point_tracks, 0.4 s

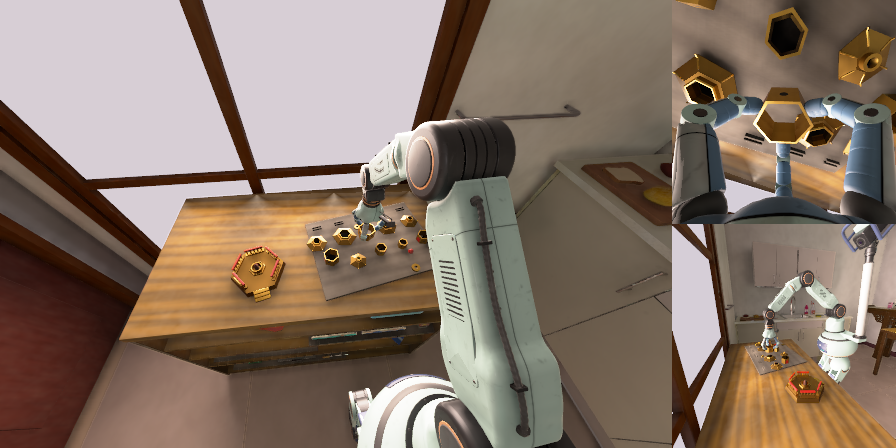R 114 24 836, 0 64 77, -98 16 -13, 50, tips 0 -34 140, 29 16 136, -29 16 135. Base. Head -6 50. Camera 715, 0 -64 -77
0: (369.2, 207.2, 0.744)
1: (374.5, 228.0, 0.841)
2: (356.4, 231.1, 0.831)
3: (0.000, -0.034, 0.140)
4: (0.029, 0.016, 0.136)
5: (-0.029, 0.016, 0.135)
base: (0.000, 0.000, 0.000)
head: (-0.106, 0.872)

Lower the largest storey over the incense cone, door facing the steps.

0: (344.6, 208.8, 0.706)
1: (351.4, 232.9, 0.796)
2: (335.9, 231.6, 0.800)
3: (0.000, -0.026, 0.136)
4: (0.018, 0.011, 0.132)
5: (-0.018, 0.011, 0.131)
